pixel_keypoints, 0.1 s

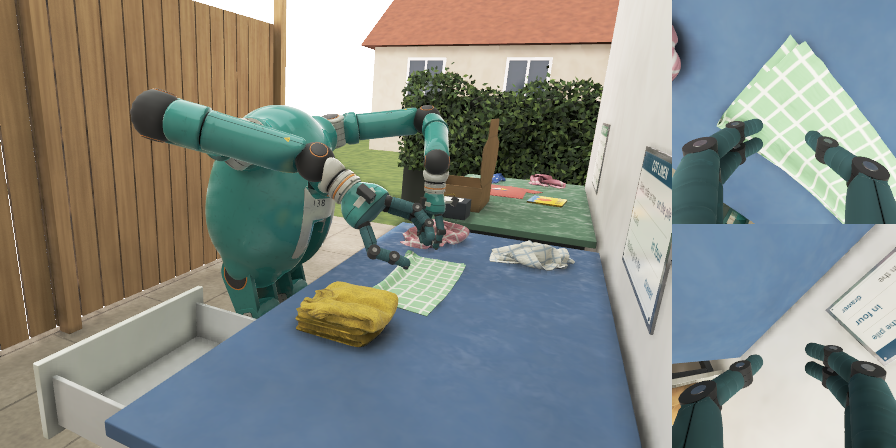R 132 40 767, 72 65 -24, 69 -63 36, 46, tips 0 -32 145, 12 31 146, -12 31 147. L 281 50 1354, -2 96 26, 30 26 -92, 46, tips 0 32 145, 12 -31 147, -12 -31 146. Base. Camera 1290, 4 -97 -26

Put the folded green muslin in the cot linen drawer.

R540471542573562561600524558t500500500i500500500m500500500 L596465500597528503589519497t500500500i500499500m500500500
